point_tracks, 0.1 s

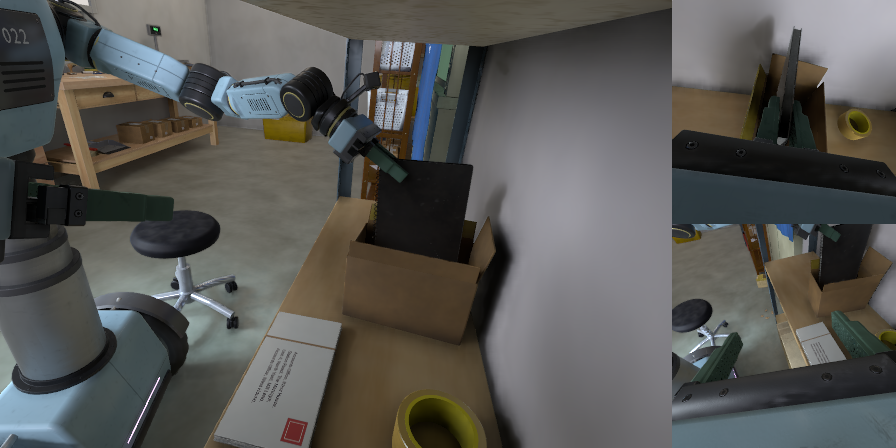R -203 -19 305, 38 1 92, 92 11 -38, 110. L 109 -88 577, 77 64 -2, -33 36 -87, 13. Camera 1041, 6 -89 -44
0: (-101.6, 187.8, 0.194)
1: (63.8, 195.8, 0.329)
2: (160.9, 207.9, 0.280)
10: (345.2, 126.3, 0.580)
11: (397.6, 173.5, 0.563)
12: (400.7, 169.1, 0.592)

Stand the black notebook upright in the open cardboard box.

0: (-102.0, 187.4, 0.194)
1: (63.5, 195.5, 0.329)
2: (160.6, 207.5, 0.280)
10: (350.2, 138.6, 0.600)
11: (399.7, 185.7, 0.589)
12: (401.4, 183.0, 0.607)
